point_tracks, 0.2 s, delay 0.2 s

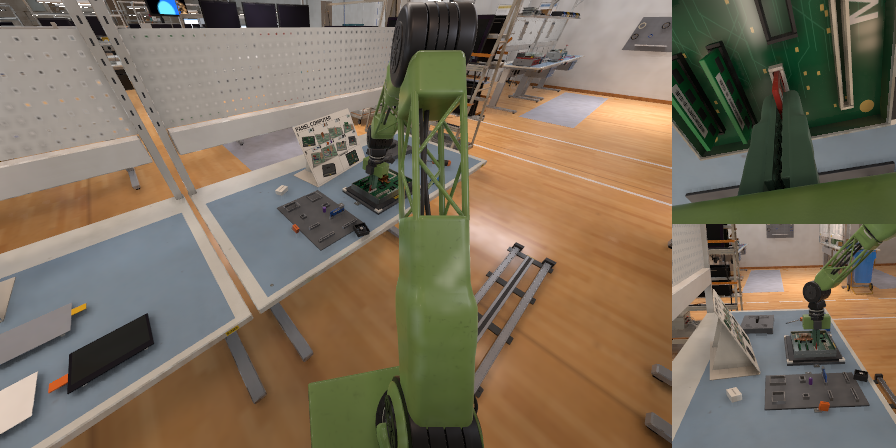R 170 -163 1040, 0 74 67, 64 51 -57, 2. Base. Camera 619, 0 -75 -66
0: (374.7, 164.2, 0.960)
1: (369.8, 186.9, 1.046)
2: (373.3, 189.0, 1.034)
base: (0.000, 0.000, 0.000)

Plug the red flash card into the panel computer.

0: (374.6, 164.1, 0.960)
1: (368.7, 186.2, 1.051)
2: (374.5, 189.6, 1.029)
